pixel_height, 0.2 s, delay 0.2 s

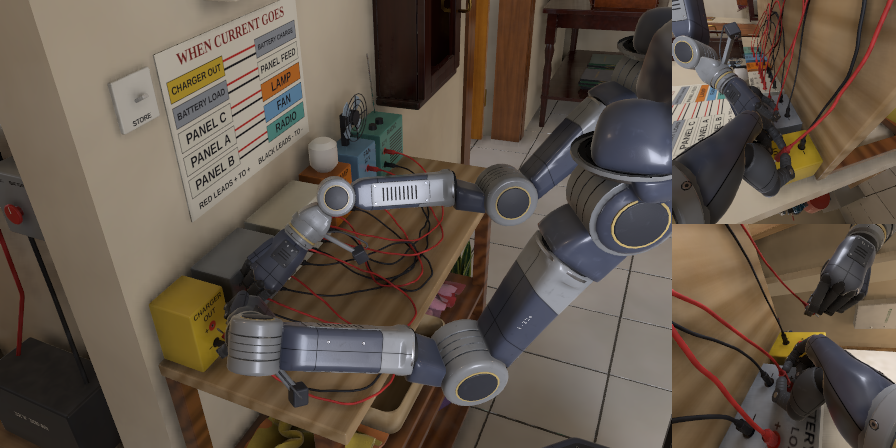R -197 693 892, -57 77 27, -43 0 -90, 1, tips 20 35 107, 19 57 107, 7 45 63, -10 43 56, -22 42 51. L -222 668 751, -69 63 36, -46 0 -89, 1, tips 18 -35 107, 18 -57 108, 6 -46 63, -10 -44 56, -22 -42 51. Base. Camera 757, -4 52 85, 100 7 0

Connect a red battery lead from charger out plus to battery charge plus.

R250292068508500517499t501520487i504482487m500500500r500500499l500500500 L228340089500500500499t500490495i502510494m500500500r500500500l500500500 B500500500
